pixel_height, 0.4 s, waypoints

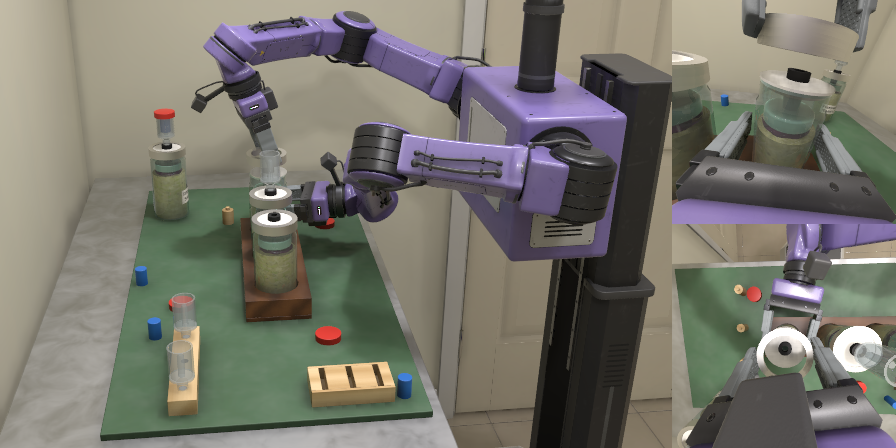R -125 522 1522, 29 95 9, 30 0 -96, 74. L -129 630 1522, -99 10 8, 8 0 100, 86. Base. Camera 735, 0 40 92, 100 -1 0

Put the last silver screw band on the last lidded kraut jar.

R267150213500500500490 L266203105500500500494 B500500500
